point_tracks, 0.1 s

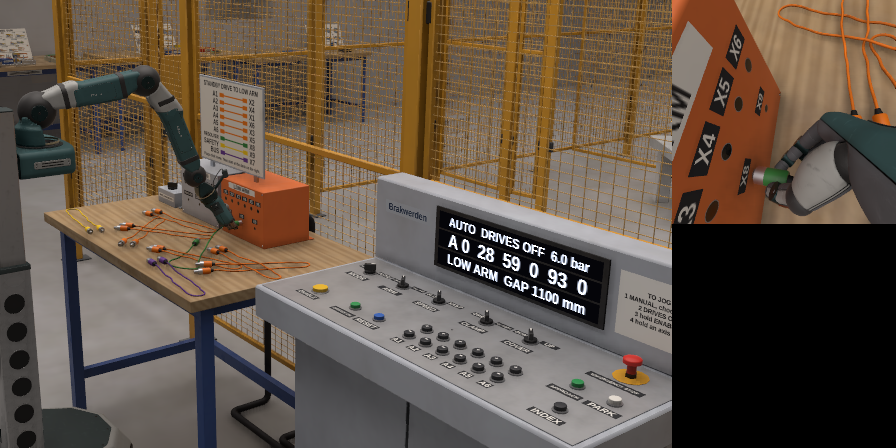R -353 -4 3217, 29 34 89, 37 82 -43, 5, tips 13 34 123, 15 61 126, 7 45 63. Base. Camera 1824, 2 -96 -28
0: (219.3, 209.7, 3.110)
1: (232.0, 219.1, 3.223)
2: (234.3, 224.9, 3.212)
3: (0.013, 0.034, 0.123)
4: (0.015, 0.061, 0.126)
5: (0.007, 0.045, 0.063)
base: (0.000, 0.000, 0.000)

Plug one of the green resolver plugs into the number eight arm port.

0: (222.3, 209.2, 3.117)
1: (235.4, 218.7, 3.229)
2: (237.3, 223.4, 3.221)
3: (0.021, 0.068, 0.107)
4: (0.023, 0.024, 0.106)
base: (0.000, 0.000, 0.001)
